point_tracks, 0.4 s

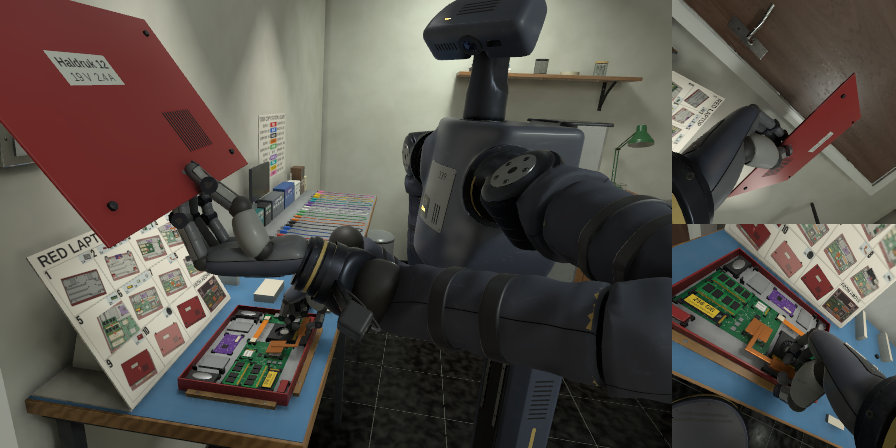R -71 234 907, 7 97 24, -98 2 18, 5, tips 17 32 106, 18 60 108, 6 45 63, -10 43 56, -22 42 51. L -140 -44 396, -47 -87 -17, 88 -46 -8, 0, tips 14 -41 123, 20 -53 125, 3 -51 125, -12 -50 119, -28 -53 108. Base. Camera 522, 4 -96 -29
0: (297.8, 278.5, 0.879)
1: (308.1, 329.8, 0.905)
2: (297.1, 329.6, 0.910)
3: (0.017, 0.032, 0.106)
4: (0.018, 0.060, 0.108)
5: (0.006, 0.045, 0.063)
6: (-0.010, 0.043, 0.056)
7: (-0.022, 0.042, 0.051)
10: (251.7, 282.6, 0.416)
11: (197.8, 172.1, 0.395)
12: (179.9, 181.9, 0.397)
13: (0.014, -0.041, 0.123)
14: (0.020, -0.053, 0.125)
15: (0.003, -0.051, 0.125)
16: (-0.012, -0.050, 0.119)
17: (-0.028, -0.053, 0.108)
base: (0.000, 0.000, 0.000)

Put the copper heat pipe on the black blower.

0: (299.7, 280.4, 0.884)
1: (307.0, 332.5, 0.907)
2: (298.2, 332.1, 0.910)
3: (0.018, 0.040, 0.102)
4: (0.020, 0.051, 0.103)
10: (251.7, 282.3, 0.417)
11: (198.0, 171.7, 0.395)
12: (180.1, 181.4, 0.397)
13: (0.016, -0.079, 0.099)
14: (0.020, -0.030, 0.112)
15: (0.005, -0.036, 0.116)
